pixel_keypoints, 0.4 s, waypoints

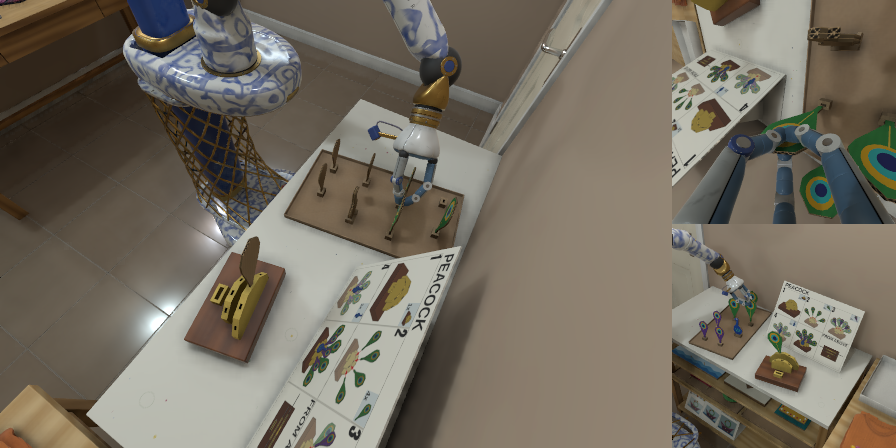R 137 -55 648, -22 92 32, 69 -9 72, 0, tips 0 -3 146, 6 4 146, -9 7 146. Base. Camera 669, 4 -52 -85

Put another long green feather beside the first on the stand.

R583367481556455455574454508t500531475i464479462m538477462 B500500500
